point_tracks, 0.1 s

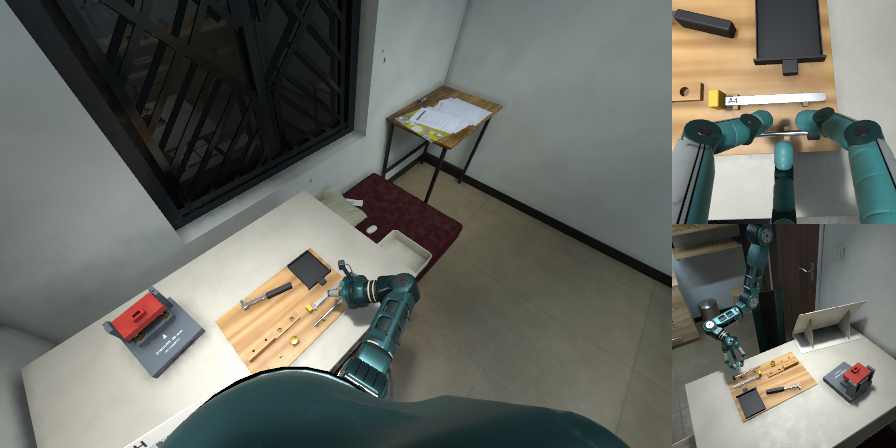R 15 213 849, -41 20 89, 91 -1 42, 25, tips 0 -21 153, 18 10 152, -18 10 152. Base. Head -26 50. Camera 896, 0 -64 -77
0: (358.0, 290.8, 0.743)
1: (333.3, 290.7, 0.840)
2: (345.9, 289.1, 0.859)
3: (0.000, -0.021, 0.153)
4: (0.018, 0.010, 0.152)
5: (-0.018, 0.010, 0.152)
base: (0.000, 0.000, 0.000)
head: (-0.461, 0.874)

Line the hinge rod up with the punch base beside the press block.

0: (361.8, 308.5, 0.755)
1: (334.6, 303.2, 0.848)
2: (346.5, 300.6, 0.870)
3: (0.000, -0.020, 0.153)
base: (0.000, 0.000, -0.001)
